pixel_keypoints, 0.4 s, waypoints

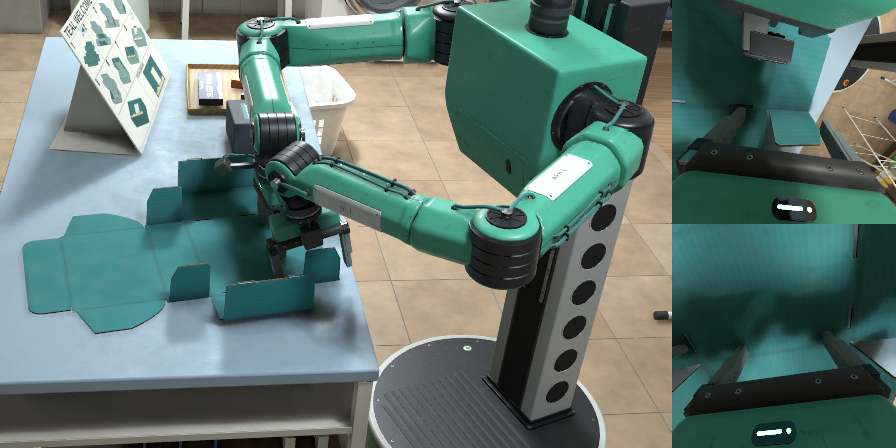R -119 18 1776, -7 84 54, -32 -53 79, 110. L -37 78 1661, 14 80 59, 94 -29 17, 110. Camera 993, 8 -84 -54

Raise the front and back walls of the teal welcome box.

R436437504444550503425494503 L461478499
